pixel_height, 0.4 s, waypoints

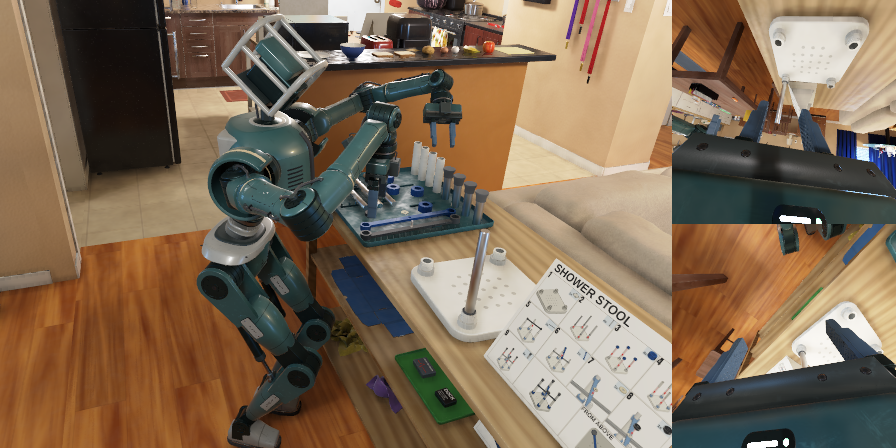R 120 553 1133, 0 100 0, 26 0 97, 110. L 345 532 1512, 1 72 -70, 100 1 2, 44. Base. Camera 909, 2 48 88, 100 -4 0

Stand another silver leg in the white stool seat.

R376200357500500500500 L442141377499500500500 B471547583
